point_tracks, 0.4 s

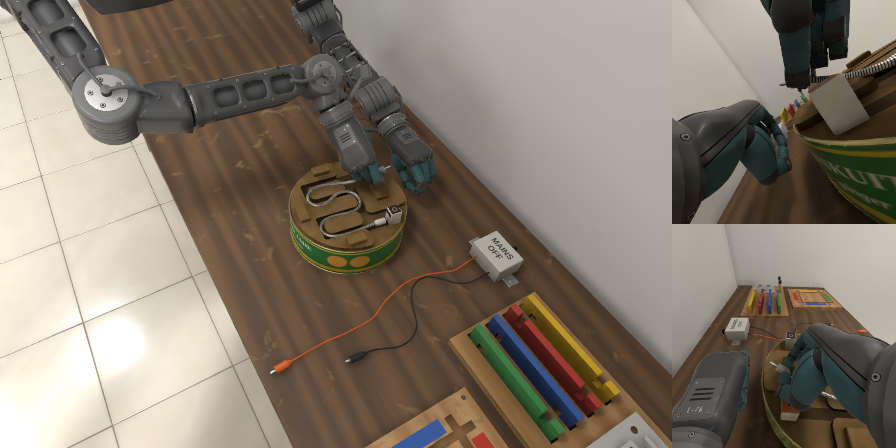R 86 -97 991, 46 47 75, 16 79 -59, 0, tips 18 37 106, 19 57 107, 7 45 63, -10 43 55. L 167 -61 1041, 25 90 36, -43 -23 87, 0, tips 17 -40 106, 20 -51 107, 7 -44 68, -10 -42 60. Base. Camera 826, 3 -61 -79
0: (351.9, 137.7, 0.901)
1: (377.2, 170.5, 0.997)
2: (379.3, 177.9, 0.985)
3: (0.018, 0.037, 0.106)
4: (0.019, 0.057, 0.107)
5: (0.007, 0.045, 0.063)
6: (-0.010, 0.043, 0.055)
10: (403.7, 138.2, 0.998)
11: (412.8, 192.7, 1.050)
12: (418.3, 194.4, 1.032)
13: (0.017, -0.040, 0.106)
14: (0.020, -0.051, 0.107)
15: (0.007, -0.044, 0.068)
16: (-0.010, -0.042, 0.060)
base: (0.000, 0.000, 0.000)

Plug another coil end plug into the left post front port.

0: (354.5, 123.9, 0.906)
1: (373.2, 156.1, 1.010)
2: (377.2, 162.9, 0.999)
3: (0.019, 0.050, 0.099)
4: (0.023, 0.041, 0.095)
6: (-0.010, 0.042, 0.056)
10: (403.6, 138.2, 0.998)
11: (412.7, 192.6, 1.050)
12: (418.3, 194.3, 1.033)
13: (0.017, -0.041, 0.105)
14: (0.020, -0.050, 0.106)
